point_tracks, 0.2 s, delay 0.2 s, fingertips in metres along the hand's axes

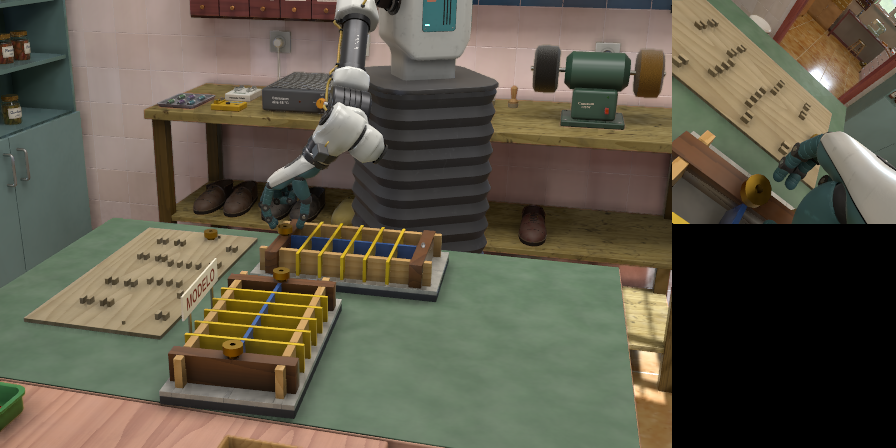R -98 -5 1662, 0 94 34, -98 -7 17, 38, tips 15 20 124, 24 73 126, 6 73 126, -10 40 66, -21 39 60. Base. Camera 640, 0 -94 -34
0: (284.7, 162.2, 1.621)
1: (299.9, 221.5, 1.658)
2: (271.6, 219.6, 1.667)
3 thumb: (0.015, 0.020, 0.124)
4 index: (0.024, 0.073, 0.126)
5 middle: (0.006, 0.073, 0.126)
6 ring: (-0.010, 0.040, 0.066)
7 little: (-0.021, 0.039, 0.060)
base: (0.000, 0.000, 0.000)

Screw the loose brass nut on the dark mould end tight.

0: (284.6, 162.7, 1.618)
1: (300.0, 221.1, 1.660)
2: (270.8, 221.2, 1.658)
3 thumb: (0.014, 0.020, 0.124)
5 middle: (0.006, 0.074, 0.126)
